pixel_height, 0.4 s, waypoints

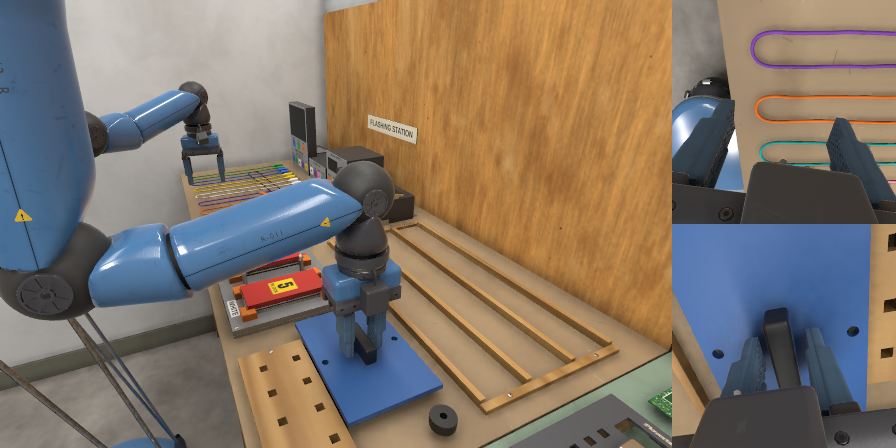R 27 379 427, 0 100 0, -92 0 -40, 35. L -375 328 1044, 0 100 0, 97 0 23, 76. Base. Camera 405, -1 42 91, 100 2 0

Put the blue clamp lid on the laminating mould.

R360339025500500500475 L206178077 B500500500
